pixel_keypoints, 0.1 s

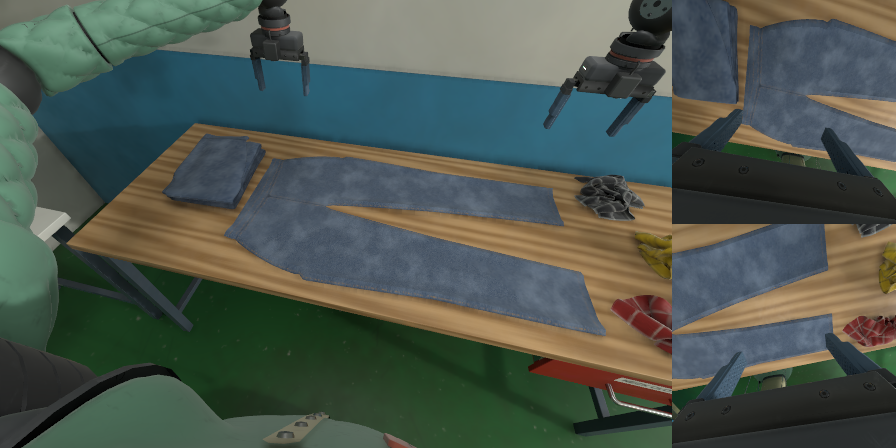R 509 -205 590, 0 65 76, 97 19 -16, 110. L -134 -350 726, 0 65 76, 97 19 -16, 110. Base. Head 14 49. Camera 1503, 0 -65 -76

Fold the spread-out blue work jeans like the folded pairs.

R787258496708346497778358497 L439213497471299498424291498 B527495500 E500500
